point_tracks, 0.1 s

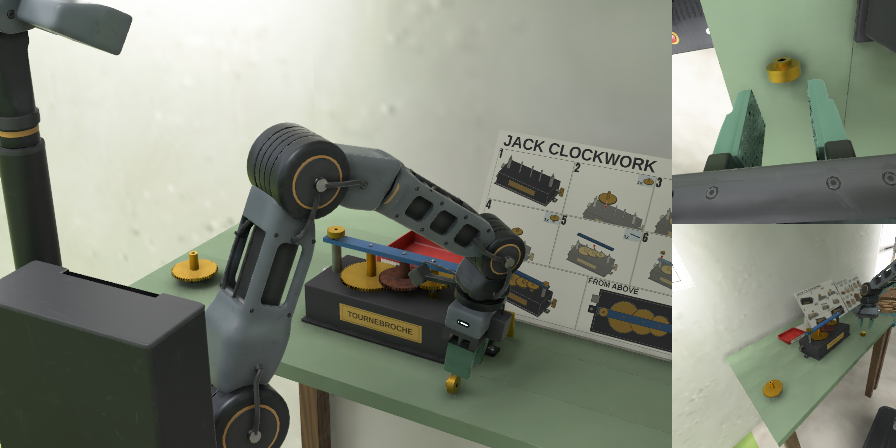R 184 194 1606, -14 87 47, 48 -35 80, 36. Base. Camera 893, -3 -91 -41
0: (480.5, 287.6, 1.550)
1: (455.7, 367.3, 1.583)
2: (470.9, 349.8, 1.628)
base: (0.000, 0.000, 0.000)

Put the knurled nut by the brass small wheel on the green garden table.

0: (499.2, 297.1, 1.538)
1: (459.5, 368.9, 1.581)
2: (474.6, 350.8, 1.625)
